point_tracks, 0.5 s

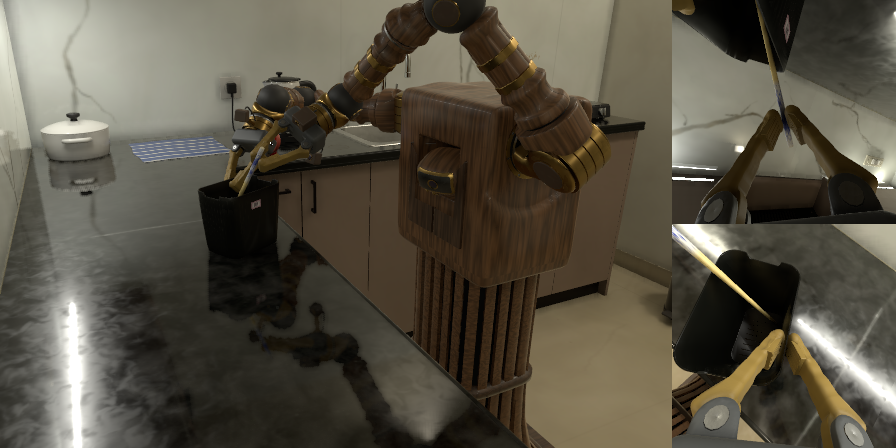R -210 -82 1132, -36 88 -31, -82 -14 55, 2. L -135 -116 1002, -73 58 -36, 68 68 -29, 6. Camera 1301, 0 -93 -35
0: (256.1, 134.3, 1.170)
1: (236.2, 183.5, 1.126)
2: (228.4, 182.4, 1.138)
10: (309.8, 124.6, 1.045)
11: (264.8, 163.4, 0.998)
12: (255.7, 154.3, 1.005)

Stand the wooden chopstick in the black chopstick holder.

0: (256.0, 134.5, 1.170)
1: (235.9, 183.7, 1.127)
2: (228.7, 182.7, 1.138)
10: (309.8, 124.5, 1.045)
11: (269.0, 167.5, 0.995)
12: (251.8, 150.3, 1.009)
